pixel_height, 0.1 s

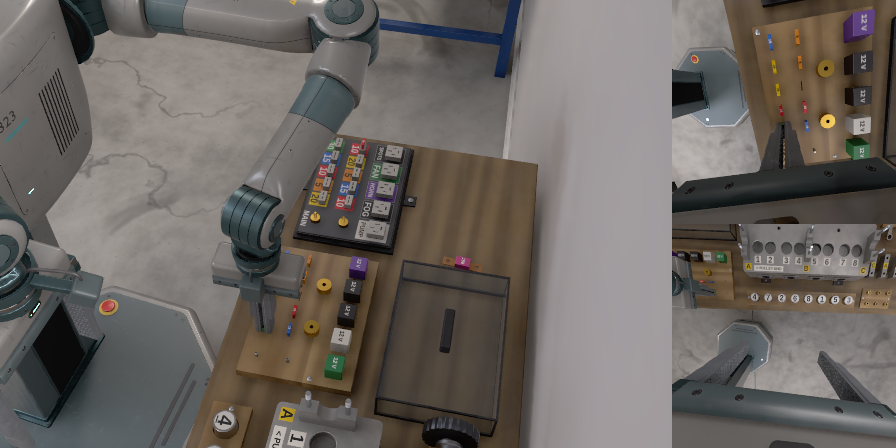R -301 769 415, 0 100 0, -32 0 -95, 128. L -111 1071 681, -1 100 0, 98 1 -21, 4. Camera 1085, 0 77 64, 100 0 0

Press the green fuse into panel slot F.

R055380316500500500500 L264321015500500500496
